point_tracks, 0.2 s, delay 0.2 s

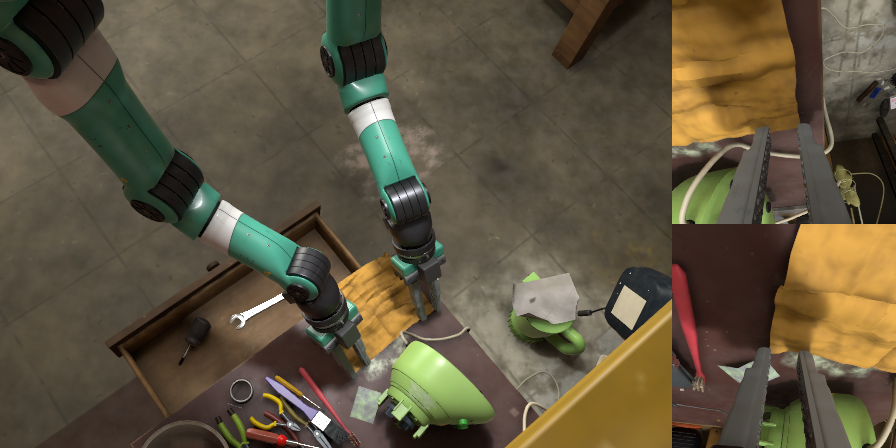R 36 239 1147, 33 68 65, 69 -64 33, 22. L 163 148 1195, 23 75 61, 84 -47 26, 22. Base. Camera 1663, 6 -40 -91
0: (332.8, 322.7, 1.069)
1: (348.0, 373.5, 1.140)
2: (364.8, 355.8, 1.154)
10: (417.1, 258.1, 1.121)
11: (437.4, 301.5, 1.200)
12: (418.3, 313.5, 1.189)
base: (0.000, 0.000, 0.000)

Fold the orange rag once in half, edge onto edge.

0: (332.2, 323.4, 1.075)
1: (347.2, 373.8, 1.146)
2: (364.0, 356.3, 1.160)
10: (415.9, 259.3, 1.127)
11: (436.1, 302.3, 1.207)
12: (417.1, 314.3, 1.196)
